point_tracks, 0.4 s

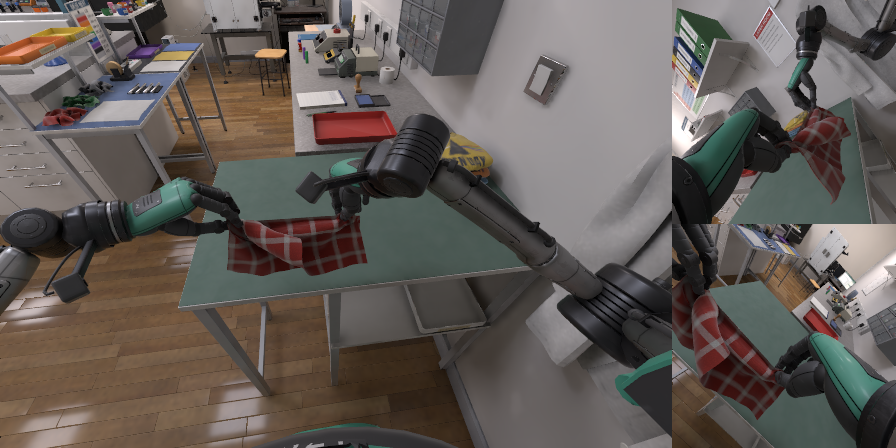R 15 -19 476, -4 62 79, -38 -74 56, 0, tips 17 43 123, 22 57 126, 4 55 125, -13 50 122, -27 51 110. L -177 0 455, 58 27 77, -65 72 24, 0, tips 16 -48 121, 22 -57 126, 4 -54 125, -13 -51 122, -27 -52 109. Base. Head -8 45. Camera 1423, 0 -69 -73
0: (349.0, 157.0, 0.382)
1: (345.9, 216.3, 0.470)
2: (341.3, 208.2, 0.482)
3: (0.017, 0.043, 0.123)
4: (0.022, 0.057, 0.126)
5: (0.004, 0.055, 0.125)
6: (-0.013, 0.050, 0.122)
7: (-0.027, 0.051, 0.110)
10: (151.2, 198.9, 0.363)
11: (226.5, 227.5, 0.458)
12: (233.1, 218.9, 0.453)
13: (0.016, -0.048, 0.121)
14: (0.022, -0.057, 0.126)
15: (0.004, -0.054, 0.125)
16: (-0.013, -0.051, 0.122)
17: (-0.027, -0.052, 0.109)
base: (0.000, 0.000, 0.000)
head: (-0.140, 0.785)

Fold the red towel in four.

0: (348.9, 156.9, 0.382)
1: (345.9, 216.2, 0.471)
2: (341.3, 208.1, 0.482)
3: (0.018, 0.066, 0.112)
4: (0.020, 0.040, 0.119)
5: (0.005, 0.048, 0.121)
6: (-0.013, 0.049, 0.122)
10: (150.6, 198.8, 0.363)
11: (226.0, 227.3, 0.458)
12: (232.6, 218.7, 0.453)
13: (0.018, -0.065, 0.112)
14: (0.020, -0.042, 0.120)
15: (0.005, -0.047, 0.121)
